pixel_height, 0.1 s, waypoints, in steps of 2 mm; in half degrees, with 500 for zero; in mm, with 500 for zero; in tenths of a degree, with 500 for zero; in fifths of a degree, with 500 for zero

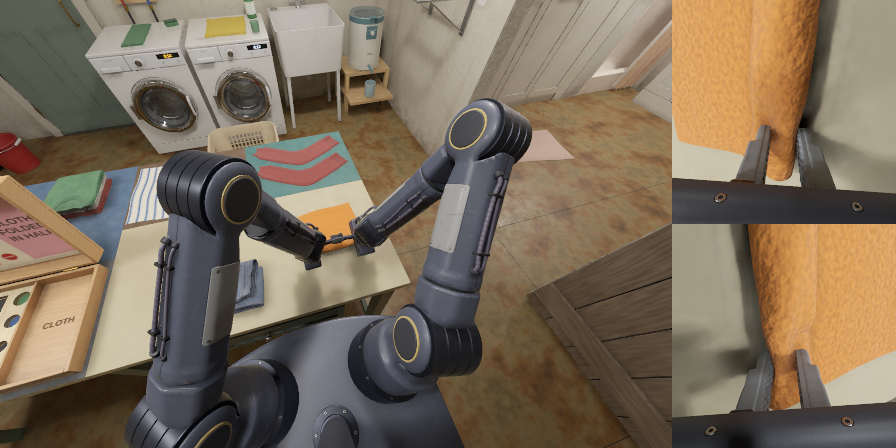R 66 717 420, -12 91 40, -26 -41 87, 21. L -90 716 374, -12 91 40, 26 41 -87, 23. Base. Head -16 56. Camera 1556, 0 83 56, 100 0 0

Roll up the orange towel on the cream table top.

R355240418499500500498 L308252419498500499496 B500500500
